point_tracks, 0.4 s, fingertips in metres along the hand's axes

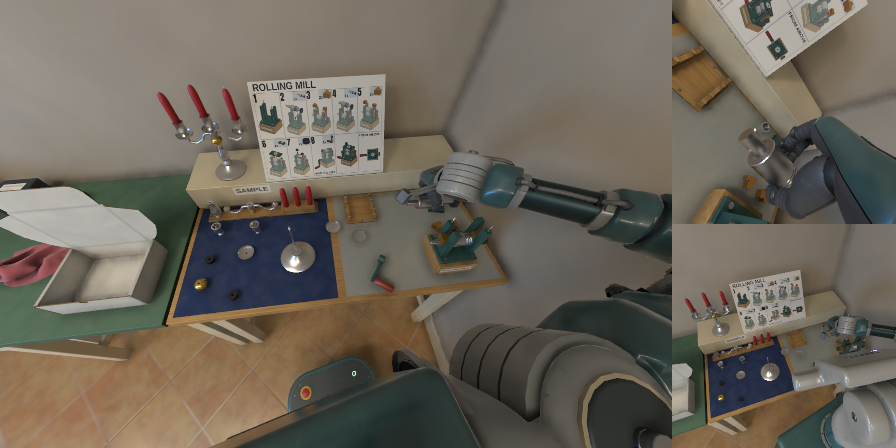R 259 -63 605, 34 50 80, -11 -82 56, 31, tips 16 24 124, 24 69 125, 6 70 125, -10 42 56, -22 42 51. Camera 665, 0 -58 -82
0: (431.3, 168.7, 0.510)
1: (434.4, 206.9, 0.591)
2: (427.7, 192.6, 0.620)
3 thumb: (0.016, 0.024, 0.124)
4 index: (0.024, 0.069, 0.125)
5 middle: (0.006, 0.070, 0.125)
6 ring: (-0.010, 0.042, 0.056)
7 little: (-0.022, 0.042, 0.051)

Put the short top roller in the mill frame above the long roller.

0: (481.7, 177.2, 0.458)
1: (476.3, 215.5, 0.543)
2: (469.5, 204.0, 0.564)
3 thumb: (0.017, 0.055, 0.113)
4 index: (0.022, 0.054, 0.120)
5 middle: (0.005, 0.053, 0.119)
6 ring: (-0.010, 0.043, 0.056)
7 little: (-0.021, 0.042, 0.051)
